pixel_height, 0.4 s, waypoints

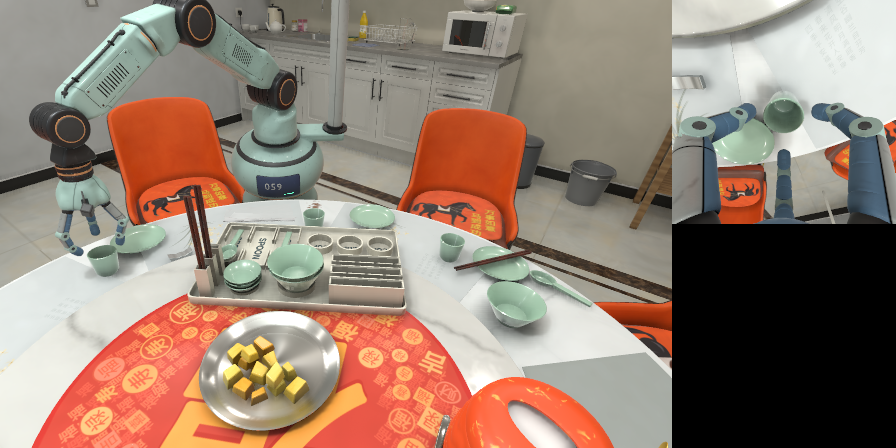R -510 479 673, -3 100 -3, -100 -3 -9, 72, tips 0 -44 147, 38 22 147, -38 22 147. Base. Camera 569, 1 54 84, 100 -2 0

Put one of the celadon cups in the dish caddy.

R101255047503499497499t500500500i500500500m500500500 B500500500
